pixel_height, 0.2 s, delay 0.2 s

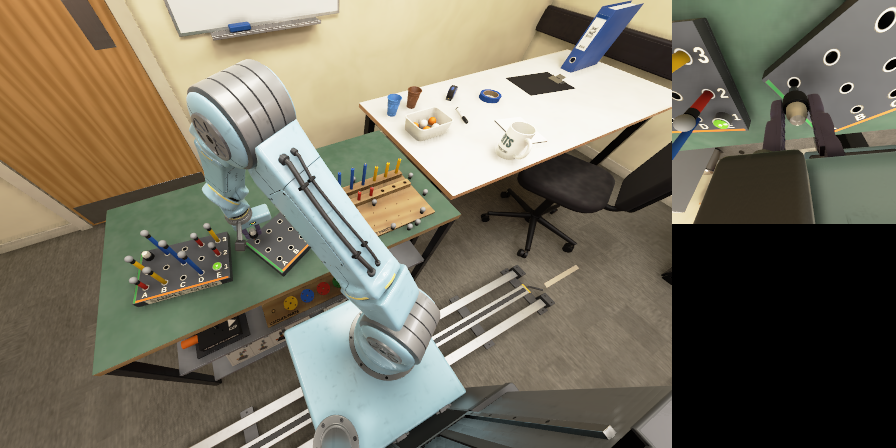R -263 618 403, -1 100 0, 90 1 43, 24. Camera 698, 0 81 58, 100 0 0

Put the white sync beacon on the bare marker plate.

R250236063500500500476
